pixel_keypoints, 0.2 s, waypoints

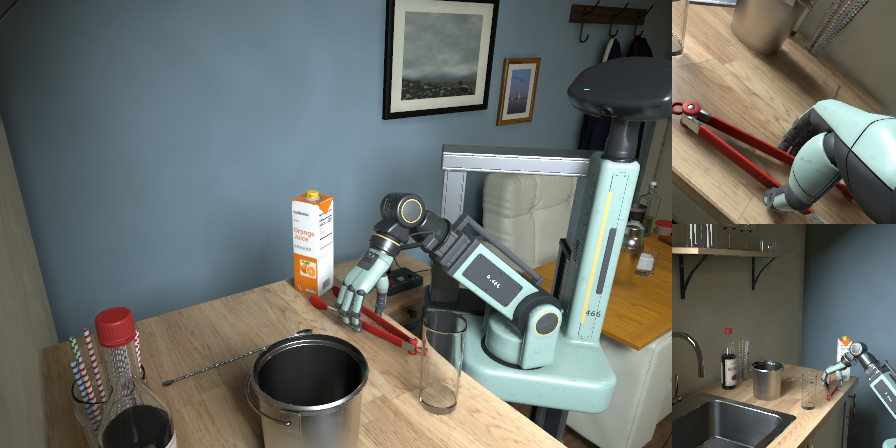R 62 191 935, 0 94 35, -74 24 -63, 44, tips 15 16 125, 21 75 126, 4 74 125, -12 75 122. Camera 534, 0 -93 -36

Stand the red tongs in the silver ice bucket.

R531560500539633497520648503t500502500i500494500m500496500r500502500
